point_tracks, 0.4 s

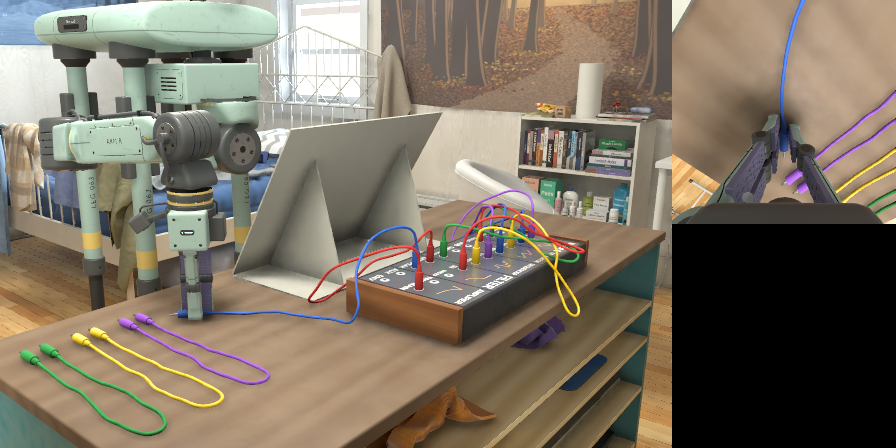R -204 118 965, 0 97 25, 7 25 -97, 11. Base. Camera 368, 0 -97 -24
0: (190.8, 224.2, 0.935)
1: (196.6, 300.2, 0.980)
2: (193.6, 308.0, 0.950)
base: (0.000, 0.000, 0.000)

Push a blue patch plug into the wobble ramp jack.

0: (186.9, 184.5, 0.922)
1: (196.4, 263.7, 0.966)
2: (189.6, 270.0, 0.937)
